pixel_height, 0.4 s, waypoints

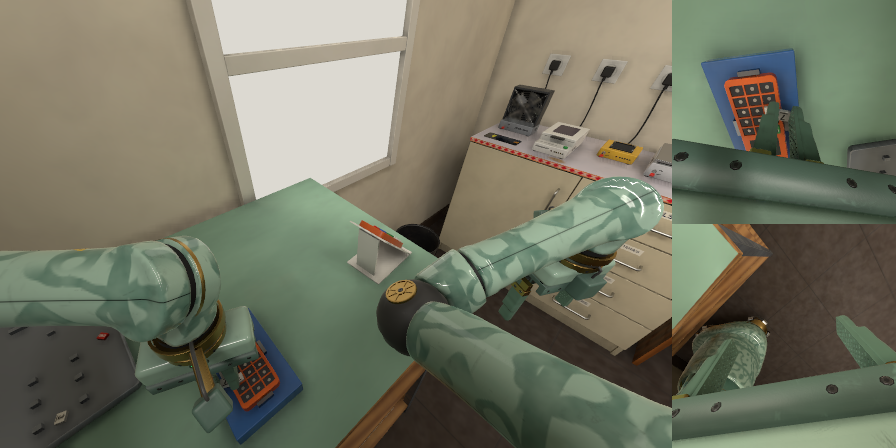R 354 415 280, 0 100 0, 97 0 23, 110. L -151 397 148, -1 100 0, -94 -1 -35, 13. Base. Camera 462, 0 63 77, 100 0 0

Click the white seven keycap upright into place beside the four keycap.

R535304048 L239383061501460499487 B500500500
